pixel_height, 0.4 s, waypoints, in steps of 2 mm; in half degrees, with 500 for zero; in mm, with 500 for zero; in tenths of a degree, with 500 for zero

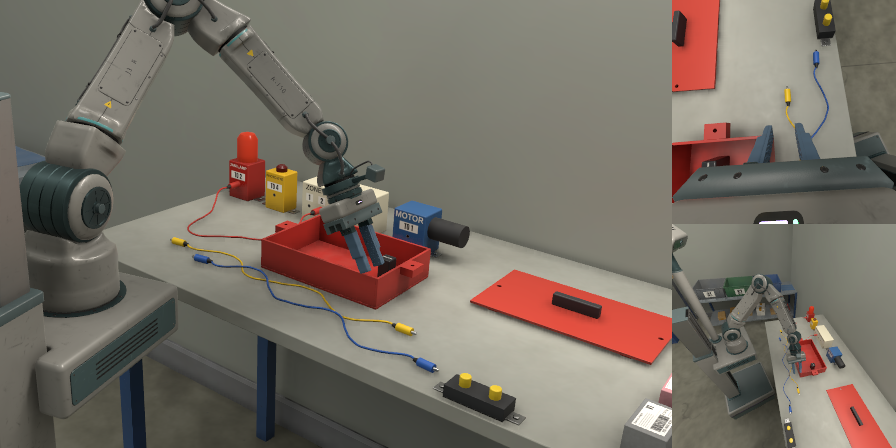R 87 565 1283, 40 87 -29, -60 0 -80, 31. Base. Camera 1470, 2 36 93, 100 -5 0

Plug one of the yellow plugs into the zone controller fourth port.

R399301428500500500500 B500500500
